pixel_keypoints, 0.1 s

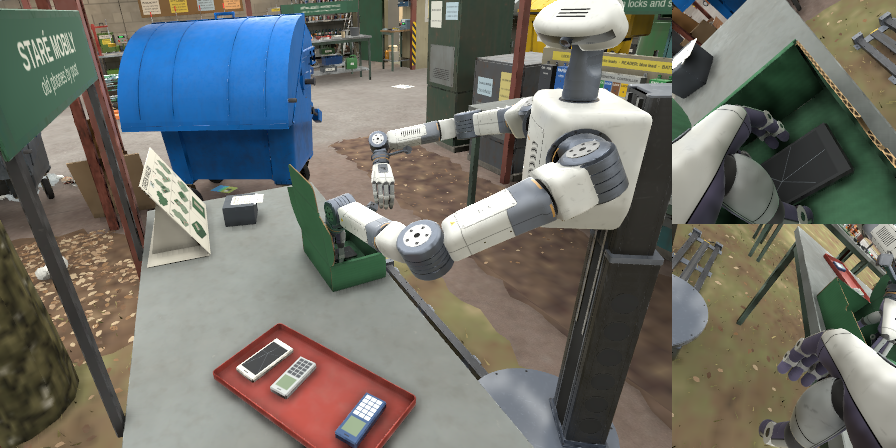R 185 -76 1576, 6 95 32, 2 32 -95, 52, tips 15 13 124, 21 80 125, 4 80 126, -13 80 121, -28 83 109. L -2 87 1347, 5 88 46, 38 41 -83, 72, tips 15 -3 125, 24 -91 126, 6 -91 125, -10 -41 59, -21 -40 53. Base. Camera 1499, -6 -89 -45

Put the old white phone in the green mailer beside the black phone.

R550417500549462503552472497t500500500i500500500m500500500r500500500l500499500 L496489500503551503494532497t500499500i500501500m500501500r500501505l500501502 B500500500
